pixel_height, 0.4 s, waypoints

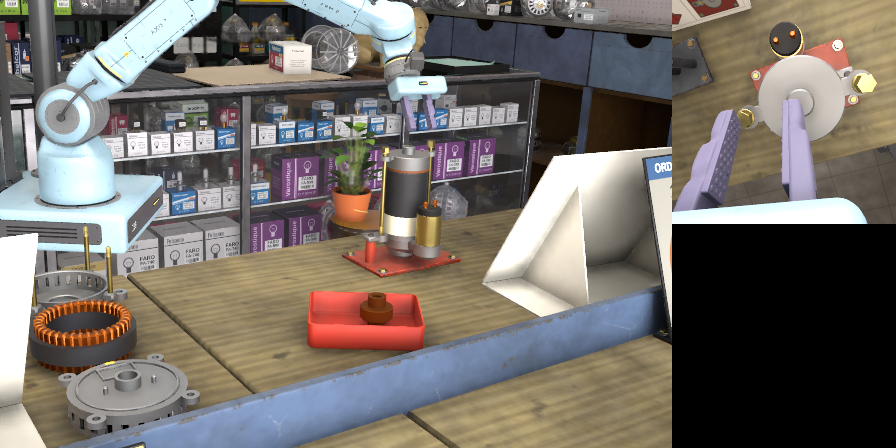R 152 264 1513, 22 85 -48, -91 0 -41, 32. Base. Camera 527, 1 29 96, 100 -3 0

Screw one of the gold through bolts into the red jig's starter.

R423120266551518519500 B500500500
